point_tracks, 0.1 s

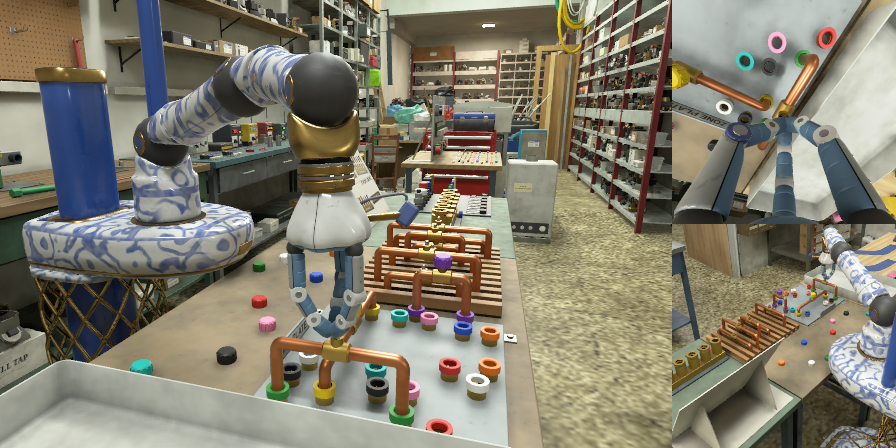R -2 110 527, 5 98 18, -32 19 -93, 0, tips 0 -4 144, 4 5 147, -7 5 148. Base. Camera 338, -1 -97 -24
0: (327.6, 215.3, 0.505)
1: (336.2, 317.3, 0.537)
2: (330.4, 324.1, 0.518)
3: (0.000, -0.004, 0.144)
4: (0.004, 0.005, 0.147)
5: (-0.007, 0.005, 0.148)
base: (0.000, 0.000, 0.000)

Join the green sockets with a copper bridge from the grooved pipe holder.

0: (329.0, 227.9, 0.507)
1: (336.8, 328.5, 0.539)
2: (331.0, 335.8, 0.521)
3: (0.000, -0.001, 0.144)
4: (-0.005, -0.003, 0.142)
5: (0.005, -0.002, 0.142)
